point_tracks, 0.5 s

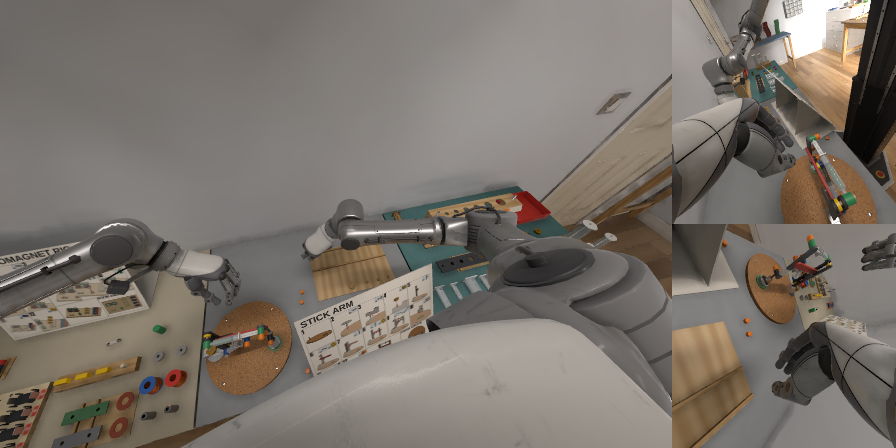R -71 96 802, -18 23 96, -78 56 -28, 20, tips 16 32 134, 25 68 135, 7 68 135, -11 44 71. L -278 183 548, 8 82 57, -97 20 -15, 11, tips 16 -37 134, 25 -64 136, 7 -64 135, -11 -65 131. Base. Head -24 52. Camera 856, 0 -61 -79
0: (318.8, 245.5, 0.687)
1: (319.7, 246.6, 0.808)
2: (310.8, 253.2, 0.797)
3: (0.016, 0.032, 0.134)
4: (0.025, 0.068, 0.135)
5: (0.007, 0.068, 0.135)
6: (-0.011, 0.044, 0.071)
10: (200.4, 262.7, 0.479)
11: (214.6, 299.5, 0.545)
12: (227.7, 296.3, 0.550)
13: (0.016, -0.037, 0.134)
14: (0.025, -0.064, 0.136)
15: (0.007, -0.064, 0.135)
16: (-0.011, -0.065, 0.131)
base: (0.000, 0.000, 0.000)
head: (-0.420, 0.908)

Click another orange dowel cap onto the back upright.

0: (314.3, 232.4, 0.746)
1: (320.3, 246.1, 0.853)
2: (311.5, 251.3, 0.840)
6: (-0.011, 0.043, 0.071)
10: (199.9, 262.6, 0.479)
11: (214.2, 299.4, 0.545)
12: (227.5, 296.2, 0.550)
13: (0.017, -0.037, 0.134)
